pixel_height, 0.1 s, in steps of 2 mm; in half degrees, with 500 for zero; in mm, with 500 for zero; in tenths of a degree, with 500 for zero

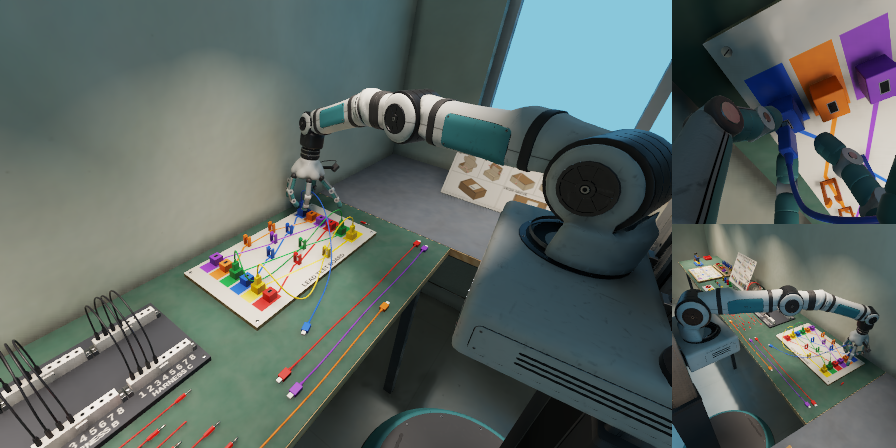R -68 550 990, -9 99 -12, -44 -15 -89, 34, tips 0 -16 146, 110 -35 130, 19 26 149, -13 23 148, -74 -24 147. Base. Camera 1367, 4 54 84, 100 -7 0

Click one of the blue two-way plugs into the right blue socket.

R303201409500500500493t500500500i501500499m494491498r499499499l499499500
